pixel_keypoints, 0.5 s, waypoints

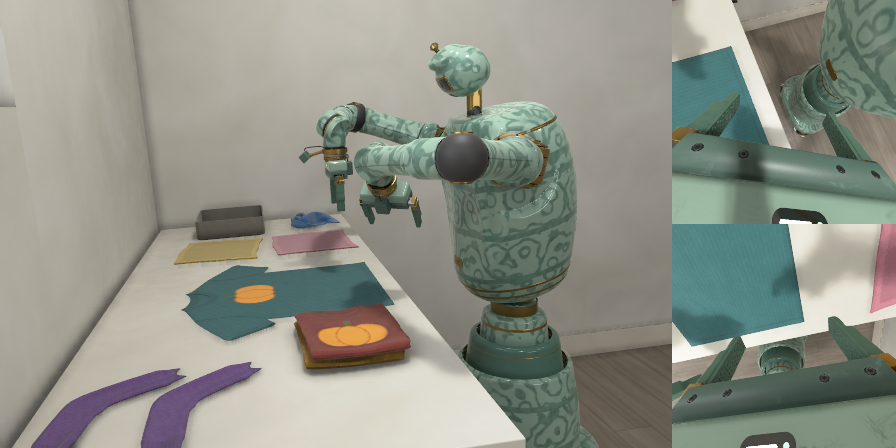R 5 -59 1598, 6 97 22, -14 -21 97, 110. L 145 -10 1420, 28 61 74, 91 6 -40, 110. Base. Camera 1282, -6 -97 -22

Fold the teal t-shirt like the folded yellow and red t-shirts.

R498403500 L540458488575523472521533445 B500500500
